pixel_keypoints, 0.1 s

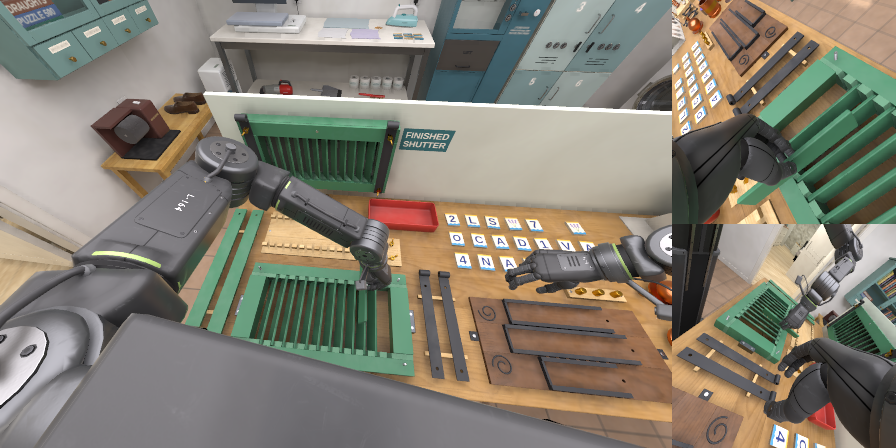R 398 130 466, 0 57 82, -97 -21 15, 40, tips 13 13 104, 20 66 105, 5 66 105, -8 34 56, -18 33 50. L 82 163 605, -42 51 75, -91 -30 -30, 3, tips 12 -32 104, 20 -47 105, 5 -47 105, -9 -35 47, -18 -35 43. Base. Camera 689, 0 -57 -82

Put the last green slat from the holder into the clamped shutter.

R739554500707598499672585501t500500500i500500500m500500500r500500500l500500500 L586593458549611460554613458t501489497i499506498m499505497r500500500l500500500 B500500500
